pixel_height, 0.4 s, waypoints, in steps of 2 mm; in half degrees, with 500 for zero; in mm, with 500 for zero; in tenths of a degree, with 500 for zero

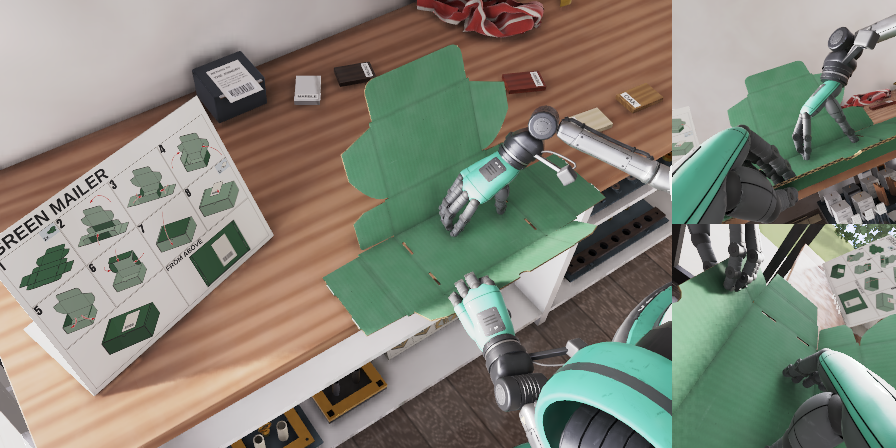R 259 1059 854, -4 100 1, -89 -3 -46, 94, tips 15 -8 124, 21 101 126, 4 101 126, -13 102 121, -27 100 105. L 243 1038 677, 3 68 73, 40 66 -63, 4, tips 14 -38 125, 21 -56 126, 5 -57 126, -13 -58 122, -28 -56 110. Base. Camera 1924, -1 78 62, 100 1 0

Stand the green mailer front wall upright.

R476225423500499495497t502506502i501502499m500506502r500500500l500501500 L480290443500500500515t501508500i500492500m500493500r500494500l500491500 B500500500
